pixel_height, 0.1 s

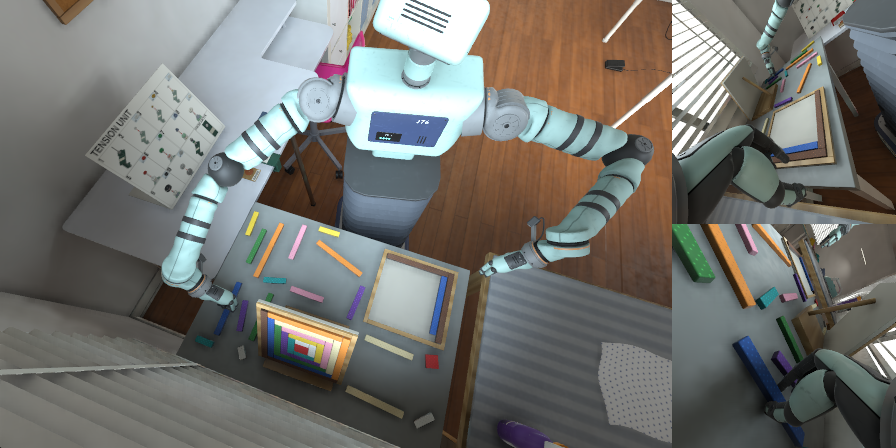R -326 926 140, -9 95 -30, 96 0 -29, 7, tips 13 25 105, 13 53 106, 6 37 62. L 423 808 221, 0 100 -1, 95 0 31, 19, tips 12 -17 105, 13 -61 106, 5 -37 62. Base. Camera 940, 0 91 41, 100 0 0

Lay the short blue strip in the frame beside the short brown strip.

R227306016500500500493t501503499i501496499m500500500 L489269132500500500501t500500500i500500500m500500500 B500500500
